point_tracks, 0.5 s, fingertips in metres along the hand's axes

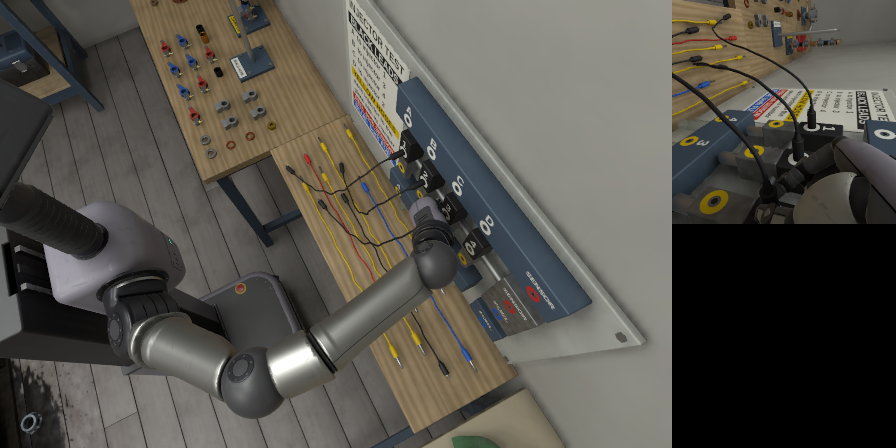R 192 -11 738, 59 2 81, -44 -83 35, 1, tips 14 30 104, 14 50 105, 5 38 53, -8 36 47. Base. Camera 1819, -8 -38 -92
0: (408.3, 214.8, 0.642)
1: (438.9, 221.8, 0.735)
2: (433.1, 212.8, 0.742)
3 thumb: (0.014, 0.030, 0.104)
4 index: (0.014, 0.050, 0.105)
5 middle: (0.005, 0.038, 0.053)
6 ring: (-0.008, 0.036, 0.047)
base: (0.000, 0.000, 0.000)

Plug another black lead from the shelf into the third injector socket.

0: (421.1, 230.6, 0.638)
1: (441.5, 221.3, 0.740)
2: (436.9, 211.9, 0.741)
3 thumb: (0.016, 0.058, 0.091)
4 index: (0.018, 0.024, 0.092)
